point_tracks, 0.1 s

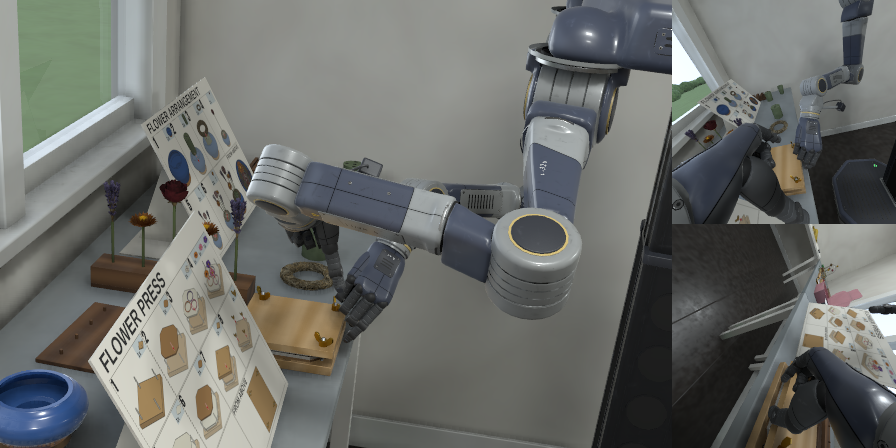R 27 165 1440, -52 77 38, -16 35 -92, 23, tips 15 20 125, 15 73 126, 6 44 74, -10 40 66, -22 39 60. L -1 47 1252, 28 79 54, 8 54 -83, 72, tips 15 12 123, 15 -106 124, 7 -44 74, -10 -40 66, -22 -39 60. Base. Camera 730, 9 -93 -37
0: (392.3, 270.3, 1.395)
1: (353.5, 320.3, 1.460)
2: (349.6, 332.6, 1.420)
3: (0.015, 0.020, 0.125)
4: (0.015, 0.073, 0.126)
5: (0.006, 0.044, 0.074)
6: (-0.010, 0.040, 0.066)
7: (-0.022, 0.039, 0.060)
10: (308.8, 186.9, 1.187)
11: (337.2, 276.6, 1.214)
12: (331.7, 238.6, 1.290)
13: (0.015, 0.012, 0.123)
14: (0.015, -0.106, 0.124)
15: (0.007, -0.044, 0.074)
16: (-0.010, -0.040, 0.066)
17: (-0.022, -0.039, 0.060)
base: (0.000, 0.000, 0.000)

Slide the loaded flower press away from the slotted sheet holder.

0: (392.4, 272.2, 1.396)
1: (353.0, 321.8, 1.461)
2: (349.5, 334.2, 1.421)
4: (0.015, 0.073, 0.125)
7: (-0.021, 0.039, 0.059)
10: (308.9, 186.9, 1.187)
11: (337.3, 276.6, 1.214)
12: (331.8, 238.5, 1.290)
17: (-0.021, -0.039, 0.060)
